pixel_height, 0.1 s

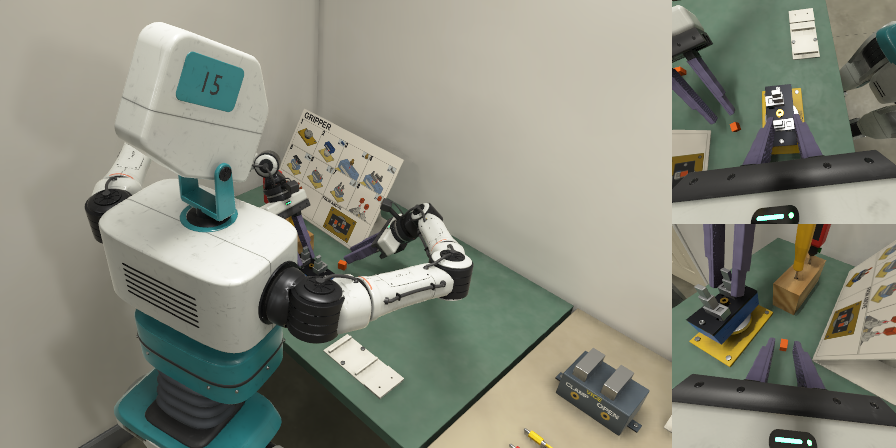R 87 1006 1255, -66 69 29, 41 0 91, 34. L -44 967 1185, 37 86 -34, -68 0 -73, 34. Base. Camera 1068, 2 59 81, 100 -4 0

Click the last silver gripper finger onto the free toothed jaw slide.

R352253063500500500500 L302257100500499501515 B500500500
